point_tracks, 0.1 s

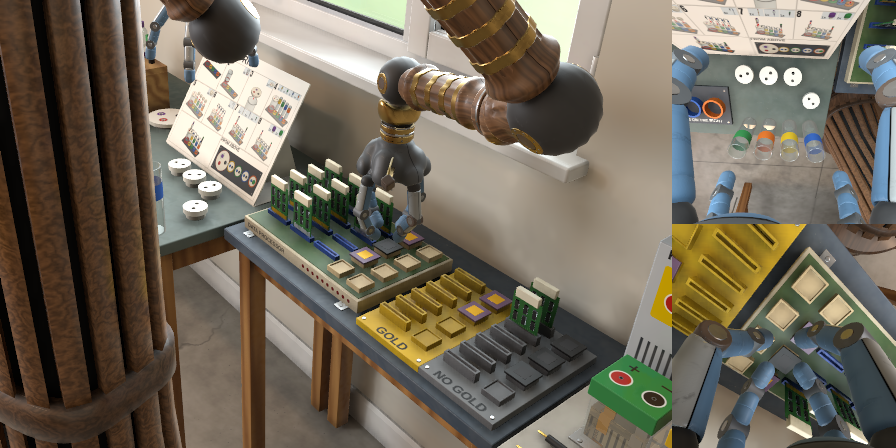R 98 5 1384, -5 87 49, -57 -43 70, 40, tips 0 -30 179, 29 0 179, -1 30 178, -30 0 179. L -284 -356 1567, -5 84 53, 100 8 -3, 195, tips 0 110 179, 110 0 179, 0 -110 179, -110 0 179. Base. Camera 791, 5 -86 -50
0: (392.7, 167.5, 1.325)
1: (397.3, 232.6, 1.363)
2: (377.4, 218.7, 1.405)
3: (0.000, -0.030, 0.179)
4: (0.029, 0.000, 0.179)
5: (-0.001, 0.030, 0.178)
6: (-0.030, 0.000, 0.179)
10: (198.1, -2.2, 1.503)
11: (251.5, 58.5, 1.563)
12: (150.7, 51.3, 1.570)
13: (0.000, 0.110, 0.179)
14: (0.110, 0.000, 0.179)
15: (0.000, -0.110, 0.179)
16: (-0.110, 0.000, 0.179)
base: (0.000, 0.000, 0.000)

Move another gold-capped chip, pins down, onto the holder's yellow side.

0: (376.2, 169.1, 1.347)
1: (381.8, 232.6, 1.388)
2: (361.2, 219.2, 1.427)
3: (0.000, -0.029, 0.179)
10: (198.1, -2.2, 1.503)
11: (251.6, 58.5, 1.563)
12: (150.8, 51.4, 1.571)
